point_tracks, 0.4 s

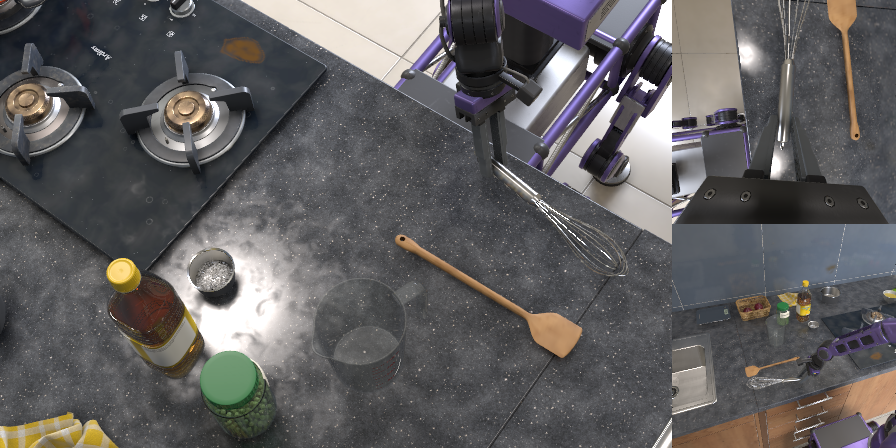R 230 -89 1512, 20 75 63, -76 53 -38, 20. Camera 2243, -10 -46 -88
0: (483.7, 94.5, 1.436)
1: (501.9, 155.5, 1.519)
2: (483.0, 169.2, 1.504)

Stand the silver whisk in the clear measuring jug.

0: (473.6, 76.3, 1.354)
1: (464.1, 153.0, 1.427)
2: (457.4, 158.6, 1.413)
